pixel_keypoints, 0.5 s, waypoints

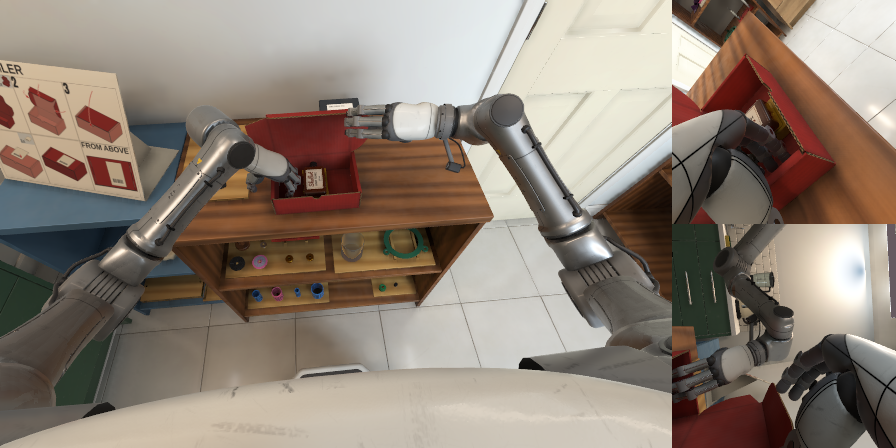R 56 -199 628, -70 -21 68, -71 15 -69, 58, tips 12 13 134, 25 86 135, 6 88 135, -11 89 131. L -164 -86 756, -22 35 91, -97 1 -23, 69, tips 12 -8 134, 27 -92 136, 6 -94 135, -12 -94 131. Base. Camera 636, 0 -53 -85

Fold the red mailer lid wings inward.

R583347537546353536522364543t500500500i500502501m500499499r500500500 L421378394408418421444421411t500500500i498499499r500500500 B500500500
